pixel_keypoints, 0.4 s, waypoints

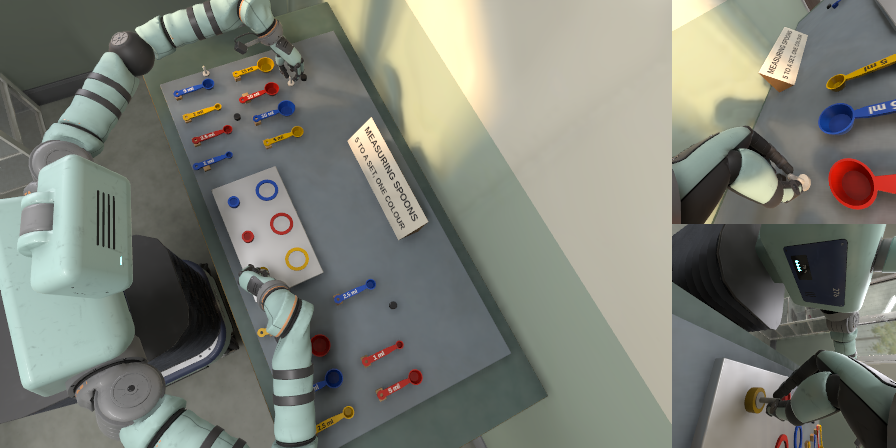R -167 107 829, 5 -21 98, -94 -35 -2, 0, tips 13 31 105, 13 48 106, 5 38 54. L -123 -400 1010, -8 30 95, -94 -35 3, 3, tips 13 -28 104, 13 -50 105, 5 -37 63. Base. Camera 898, 8 -29 -95

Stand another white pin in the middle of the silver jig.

R409601500431573500418566500t500492499i499509499m500499504 L452229500451278500457280500t500494500i501508499m500500500 B499500500
